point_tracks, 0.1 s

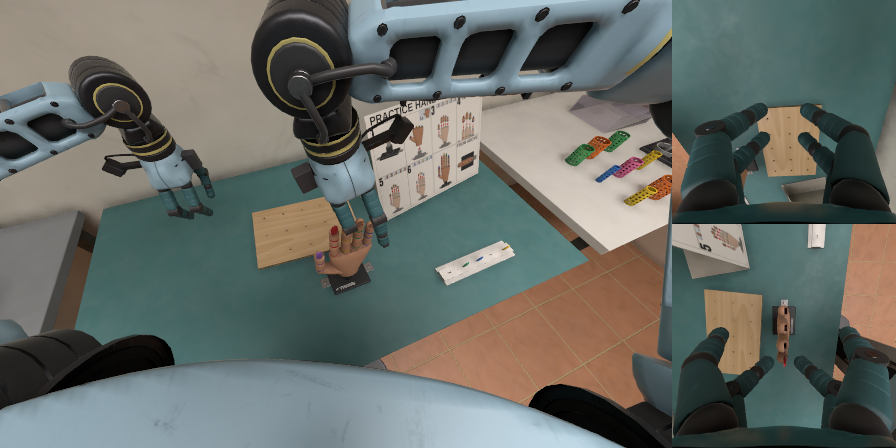R 25 -21 350, 21 47 86, 38 77 -51, 112, tips 19 -66 131, 19 66 131, -19 19 131, -19 -20 131. L -286 -44 469, 0 56 83, -21 -81 54, 33, tips 19 24 131, 19 -25 131, -19 -24 131, -19 24 131. Base. Camera 566, 0 -55 -83
0: (335.2, 153.3, 0.247)
1: (335.0, 181.1, 0.384)
2: (370.6, 244.1, 0.317)
3: (0.019, -0.066, 0.131)
4: (0.019, 0.066, 0.131)
5: (-0.019, 0.019, 0.131)
6: (-0.019, -0.020, 0.131)
10: (161.8, 155.9, 0.369)
11: (200.1, 192.8, 0.483)
12: (197.0, 212.0, 0.455)
13: (0.019, 0.024, 0.131)
14: (0.019, -0.025, 0.131)
15: (-0.019, -0.024, 0.131)
16: (-0.019, 0.024, 0.131)
base: (0.000, 0.000, 0.000)

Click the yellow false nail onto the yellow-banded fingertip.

0: (379.0, 146.7, 0.269)
1: (364.2, 175.3, 0.405)
2: (403.3, 233.0, 0.338)
3: (0.019, -0.065, 0.131)
6: (-0.019, -0.019, 0.131)
10: (162.3, 155.8, 0.369)
11: (200.3, 192.7, 0.483)
12: (197.3, 211.9, 0.455)
16: (-0.019, 0.025, 0.131)
